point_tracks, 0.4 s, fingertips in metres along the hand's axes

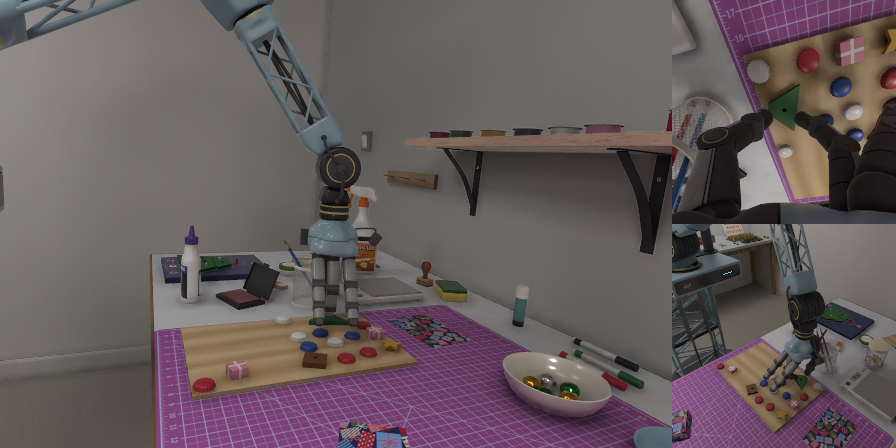R -17 162 873, -7 99 15, 13 16 -98, 29, tips 0 -27 176, 30 125 157, 0 25 179, -30 125 157. Camera 344, 7 -99 -15
0: (330.9, 244.6, 0.855)
1: (325.5, 297.4, 0.897)
2: (328.1, 305.4, 0.849)
3 thumb: (0.000, -0.027, 0.176)
4 index: (0.030, 0.125, 0.157)
5 middle: (0.000, 0.025, 0.179)
6 ring: (-0.030, 0.125, 0.157)

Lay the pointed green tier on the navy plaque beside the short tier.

0: (329.9, 250.1, 0.856)
1: (324.6, 302.6, 0.898)
2: (327.1, 310.8, 0.850)
3 thumb: (0.000, -0.028, 0.177)
5 middle: (0.000, 0.024, 0.179)
